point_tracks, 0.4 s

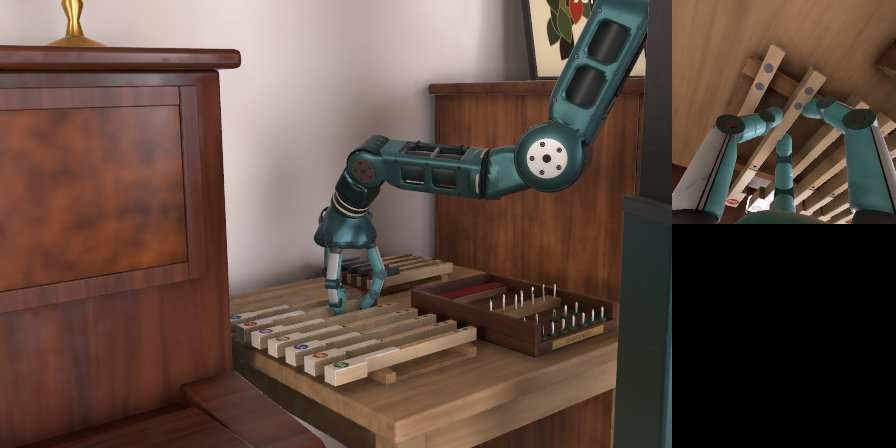R 17 125 1236, 2 98 18, 61 13 -79, 28, tips 0 -10 153, 25 14 153, -25 14 153. Base. Camera 371, -2 -98 -17
0: (344.3, 227.3, 1.214)
1: (336.4, 297.1, 1.255)
2: (354.8, 303.3, 1.217)
3: (0.000, -0.010, 0.153)
4: (0.025, 0.014, 0.153)
5: (-0.025, 0.014, 0.153)
base: (0.000, 0.000, 0.000)

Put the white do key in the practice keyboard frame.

0: (345.3, 210.7, 1.210)
1: (339.8, 282.2, 1.244)
2: (352.2, 286.2, 1.218)
3: (0.000, 0.003, 0.146)
4: (0.018, 0.010, 0.150)
5: (-0.017, 0.010, 0.150)
